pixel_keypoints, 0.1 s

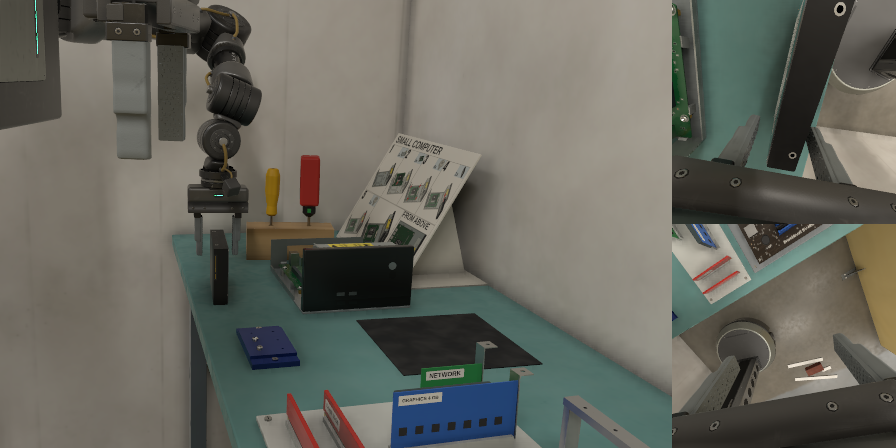R -131 -67 507, -4 98 22, 3 22 -98, 110. L -227 46 1335, -5 98 21, -97 0 -22, 56. Base. Camera 411, 4 -98 -21

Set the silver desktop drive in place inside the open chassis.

R318120499 L382449505361541505401540505 B500500500
